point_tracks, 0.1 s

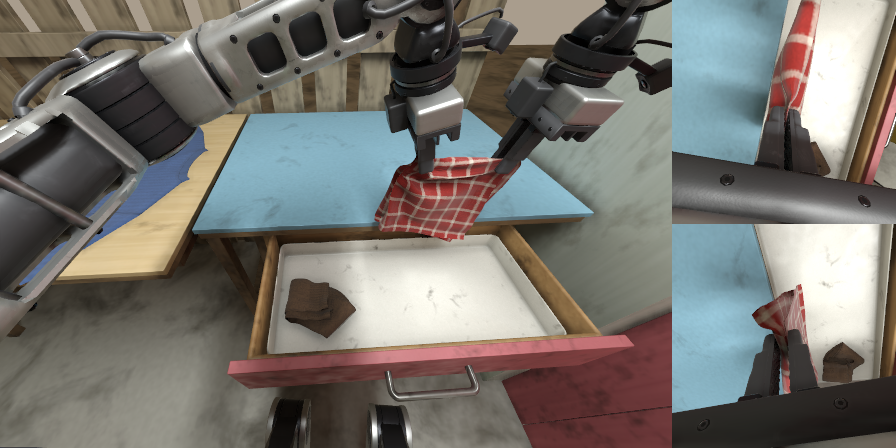R 260 -97 361, -8 59 80, 6 81 -59, 10. L 136 -94 355, 30 55 78, 6 81 -59, 3. Base. Head 3 46. Camera 504, 0 -70 -72
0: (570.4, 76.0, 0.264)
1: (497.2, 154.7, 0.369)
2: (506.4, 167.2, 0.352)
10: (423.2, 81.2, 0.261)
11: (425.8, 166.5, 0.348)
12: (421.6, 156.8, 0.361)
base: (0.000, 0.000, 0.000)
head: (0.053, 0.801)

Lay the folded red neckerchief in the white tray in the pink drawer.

0: (570.5, 75.9, 0.264)
1: (498.0, 155.6, 0.368)
2: (505.8, 166.1, 0.353)
10: (423.0, 80.9, 0.261)
11: (425.8, 166.6, 0.347)
12: (421.2, 156.3, 0.362)
